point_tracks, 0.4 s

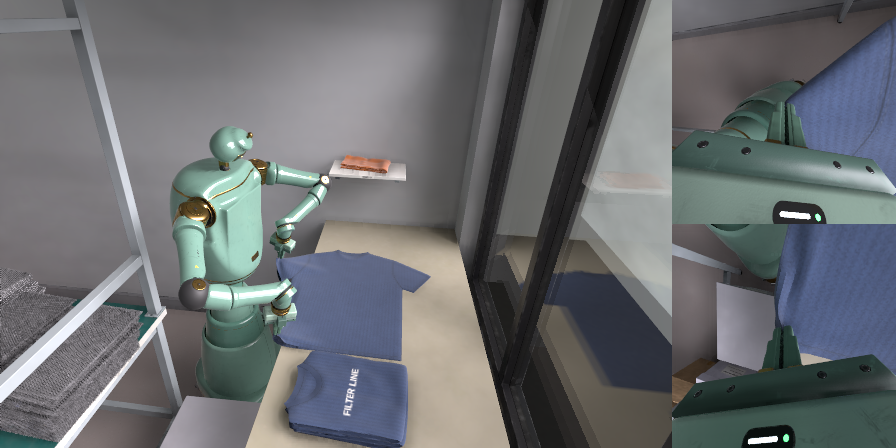R -216 391 1461, -19 78 59, 93 -5 35, 2. L -264 150 1908, -18 68 71, 88 43 -19, 2. Base. Camera 1877, 1 -88 -47
0: (279.3, 308.1, 1.390)
1: (272.9, 330.1, 1.457)
2: (278.9, 329.2, 1.465)
10: (282.1, 238.0, 1.823)
11: (281.8, 255.5, 1.906)
12: (277.9, 253.4, 1.910)
base: (0.000, 0.000, 0.000)

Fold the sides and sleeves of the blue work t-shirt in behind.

0: (275.9, 307.9, 1.392)
1: (269.5, 329.6, 1.459)
2: (274.9, 328.9, 1.467)
10: (279.7, 237.9, 1.825)
11: (279.3, 255.2, 1.908)
12: (274.9, 252.8, 1.912)
